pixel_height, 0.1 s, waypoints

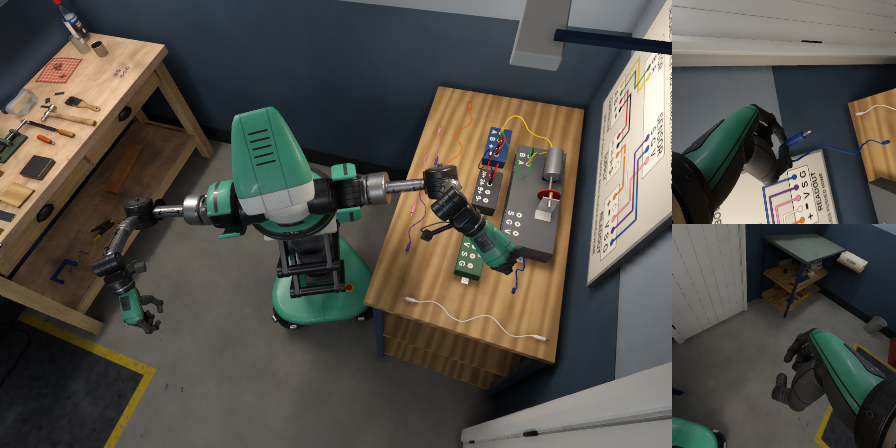R -652 1116 353, 35 94 3, 1 3 -100, 10, tips 18 29 107, 17 65 108, 6 44 74, -10 40 66, -22 39 59. L 317 923 413, 71 68 17, -23 -1 97, 0, tips 17 -38 107, 19 -54 109, 7 -45 62, -10 -43 56, -22 -42 51. Base. Camera 1347, -10 86 50, 99 11 0

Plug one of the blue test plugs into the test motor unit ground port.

R161317231500500500501t500500501i500500500m500500500r500500499l501500500 L509255424500499500501t501495497i501505497m500500501r500501500l500500500 B500500500
